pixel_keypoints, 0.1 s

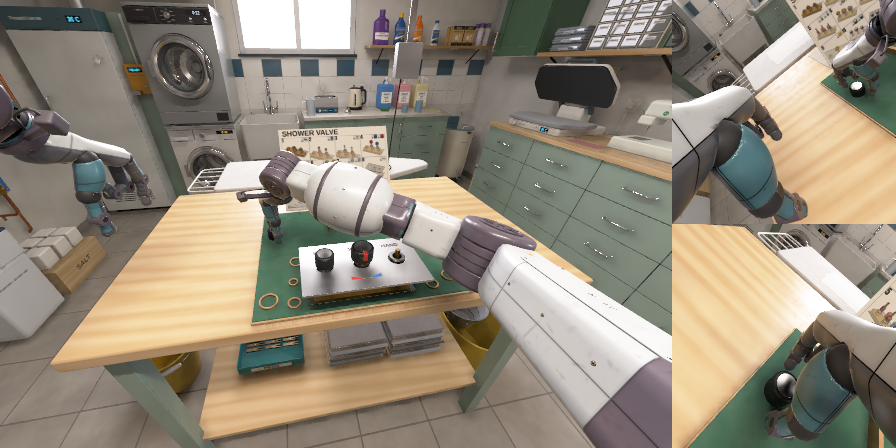R -192 19 778, -1 84 54, -42 -50 76, 41, tips 21 16 153, 22 100 154, 9 54 93. L -406 -26 486, 1 83 55, 1 55 -83, 58, tips 22 -4 153, 22 -112 154, 9 -54 93. Base. Head -10 33. Camera 479, 0 -84 -55

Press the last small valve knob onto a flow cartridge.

R432456500440514504436501495t500505500i500495500m500500500 L259387500277496494306463504t500500500i500500500m500500499 B500500500 E500501
